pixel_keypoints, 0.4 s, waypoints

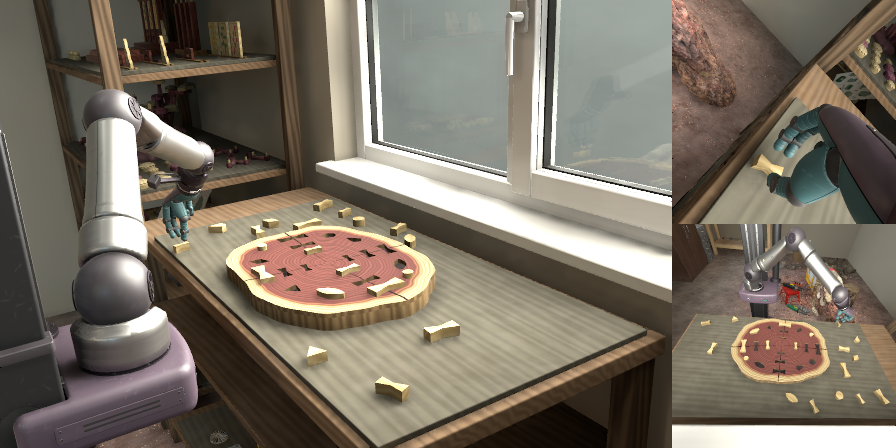R -392 25 1668, 6 95 32, -66 -20 72, 26, tips 15 26 124, 23 67 125, 6 67 125, -10 41 66, -21 39 60. Base. Camera 582, -6 -95 -31

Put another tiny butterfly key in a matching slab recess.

R338459505348529509342526501t500509500i500490500m500491500r500500500l500500500 B500500500
